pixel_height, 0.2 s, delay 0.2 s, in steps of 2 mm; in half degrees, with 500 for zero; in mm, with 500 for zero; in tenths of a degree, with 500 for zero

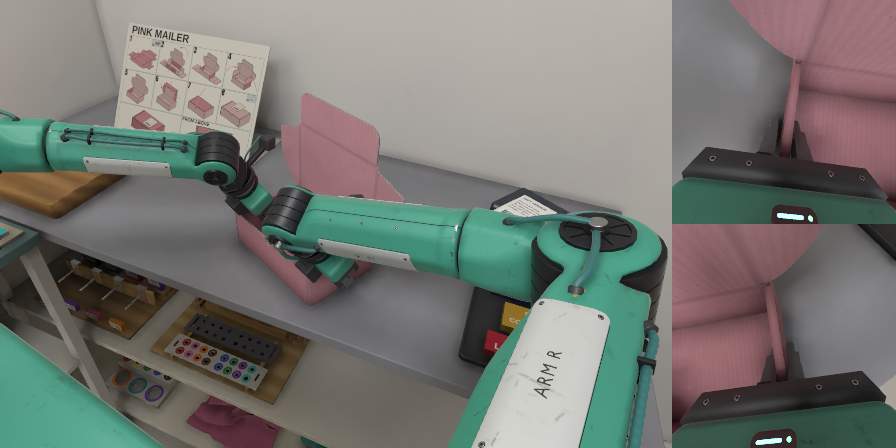R 36 553 560, 39 86 33, 65 0 -76, 9. L -110 552 733, 36 85 38, 64 7 -76, 17. Base. Camera 1423, 3 61 79, 100 -4 0

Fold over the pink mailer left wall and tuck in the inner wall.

R343279431503501496492 L271213438498498493507 B500500500
